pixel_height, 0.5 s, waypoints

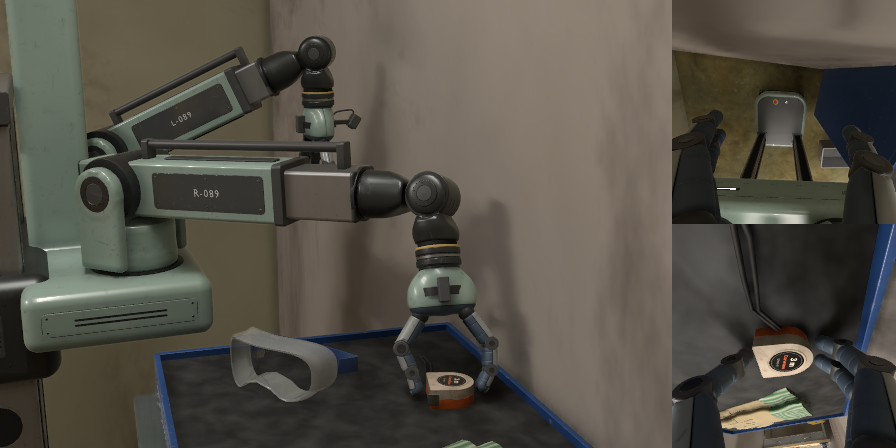R 140 475 1097, 6 92 -38, 100 -6 0, 68, tips 0 -43 145, 12 42 147, -12 42 147. L -35 326 1675, 0 100 0, 32 0 -95, 126, tips 0 75 145, 12 -74 147, -12 -74 147. Camera 497, 0 23 97, 100 1 0

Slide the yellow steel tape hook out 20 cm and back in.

R449382021500500500482t500515498i500488499m500488499 L318184171
